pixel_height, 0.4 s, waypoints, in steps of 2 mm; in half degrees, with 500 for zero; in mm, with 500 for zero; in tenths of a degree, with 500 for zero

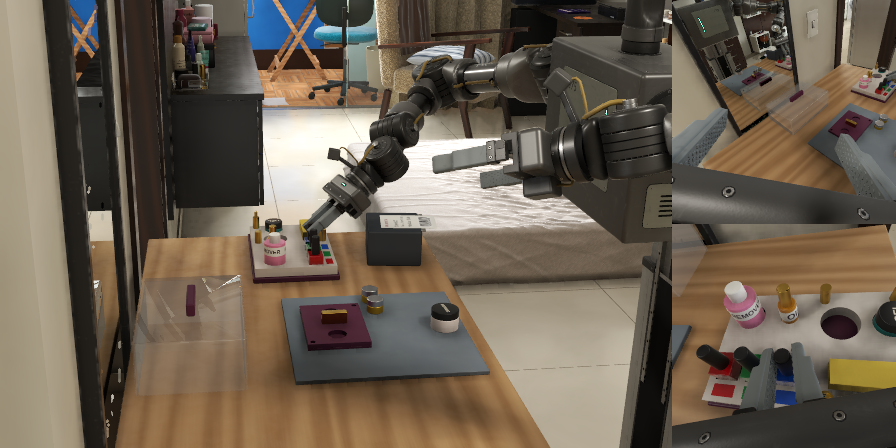R -42 664 1798, -73 61 -31, -39 0 92, 17. L 164 333 1102, -80 32 50, 59 38 71, 110. Base. Camera 1577, 0 34 94, 100 -1 0

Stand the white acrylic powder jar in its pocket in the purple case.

R311227456500500500514 L466171622 B500500500
